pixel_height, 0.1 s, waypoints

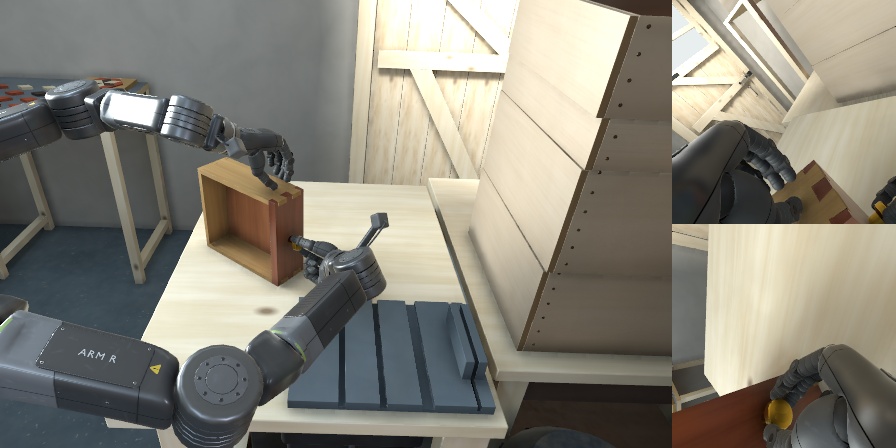R -50 540 789, -79 -1 61, 38 77 51, 22, tips 16 29 124, 24 65 126, 6 66 126, -10 40 63, -21 39 57. L -96 422 837, 26 94 22, -70 34 -62, 14, tips 15 -33 124, 21 -62 125, 4 -61 125, -13 -62 122, -28 -64 109. Base. Camera 642, 2 53 85, 100 -4 0

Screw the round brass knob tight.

R300243101472500521485t501513496i499493498m500492497r500500498l501500498 L278181215501501500506t499505501i500500500m500500500r500500500l500499500 B500500500
